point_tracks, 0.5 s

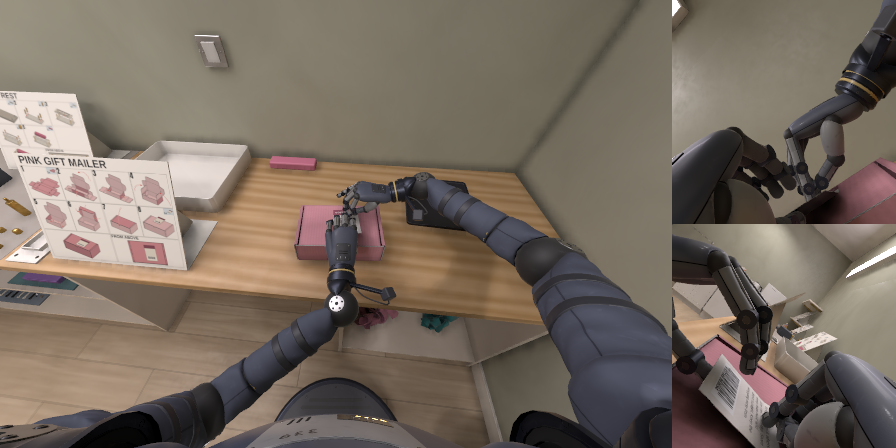R 37 -31 675, -58 52 62, -81 -39 -43, 0, tips 14 50 117, 26 47 125, 3 47 125, -12 47 121, -28 90 109. L 33 13 614, 3 -32 95, -2 95 32, 20, tips 15 -29 124, 21 -64 125, 4 -64 125, -13 -64 121, -28 -66 109. Base. Head 0 49. Camera 1373, 0 -66 -75
0: (374.7, 188.0, 0.601)
1: (349.8, 214.1, 0.680)
2: (344.6, 211.3, 0.671)
3: (0.014, 0.050, 0.117)
4: (0.026, 0.047, 0.125)
5: (0.003, 0.047, 0.125)
6: (-0.012, 0.047, 0.121)
7: (-0.028, 0.090, 0.109)
10: (348.3, 246.0, 0.501)
11: (346.8, 234.5, 0.621)
12: (347.4, 220.8, 0.608)
13: (0.015, -0.029, 0.124)
14: (0.021, -0.064, 0.125)
15: (0.004, -0.064, 0.125)
16: (-0.013, -0.064, 0.121)
17: (-0.028, -0.066, 0.109)
base: (0.000, 0.000, 0.000)
head: (-0.001, 0.849)

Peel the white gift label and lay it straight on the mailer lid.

0: (374.2, 190.5, 0.608)
1: (350.0, 216.4, 0.687)
2: (344.8, 213.8, 0.679)
3: (0.008, 0.041, 0.120)
4: (0.028, 0.049, 0.126)
5: (0.004, 0.047, 0.125)
10: (348.4, 254.3, 0.484)
11: (346.9, 241.2, 0.604)
12: (347.4, 227.3, 0.592)
14: (0.021, -0.063, 0.125)
